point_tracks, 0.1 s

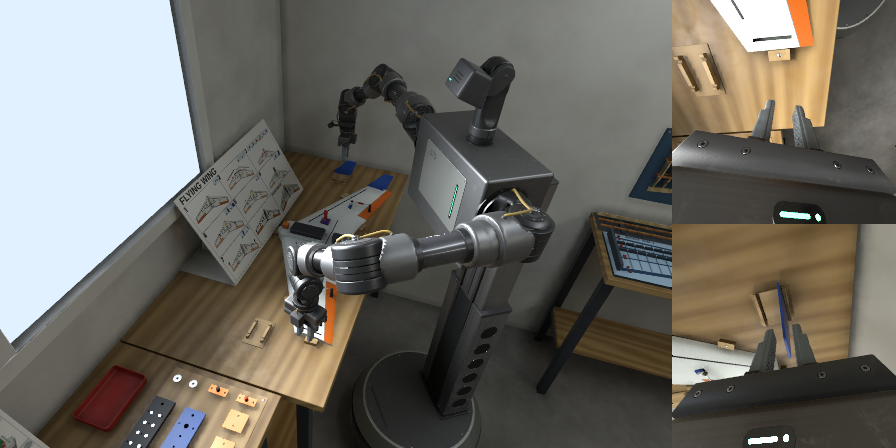R 43 -315 2002, -5 78 62, 31 -58 75, 24. L -86 306 1208, -5 78 62, 81 39 -43, 26. Base. Camera 1116, 4 -78 -62
0: (345.9, 131.4, 1.928)
1: (342.9, 157.2, 1.986)
2: (345.7, 152.8, 2.019)
10: (304.5, 303.8, 1.133)
11: (310.9, 336.5, 1.198)
12: (298.0, 328.2, 1.218)
base: (0.000, 0.000, 0.000)

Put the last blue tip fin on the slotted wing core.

0: (345.4, 137.3, 1.946)
1: (342.4, 162.7, 2.004)
2: (345.1, 158.3, 2.037)
